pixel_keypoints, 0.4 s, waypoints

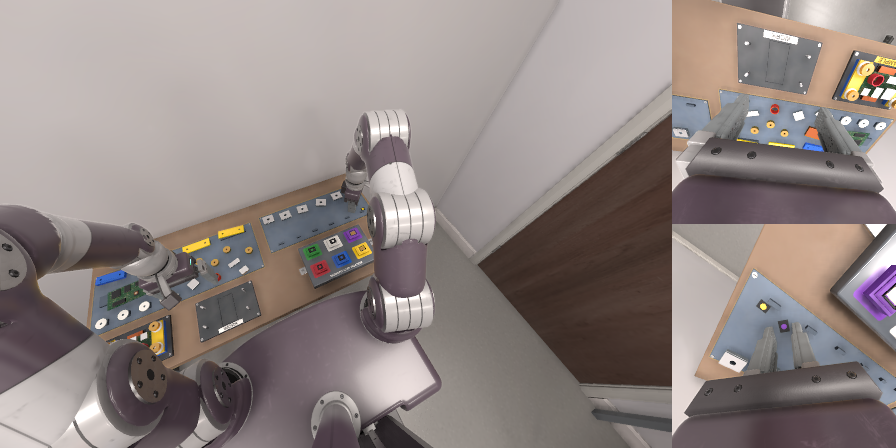R 66 -69 891, 0 55 84, -31 79 -52, 24. L -366 160 587, 0 55 84, -90 36 -24, 94. Base. Camera 743, 0 -55 -84

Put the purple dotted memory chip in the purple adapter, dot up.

R517446519516471517513484518 L328565500 B500500500
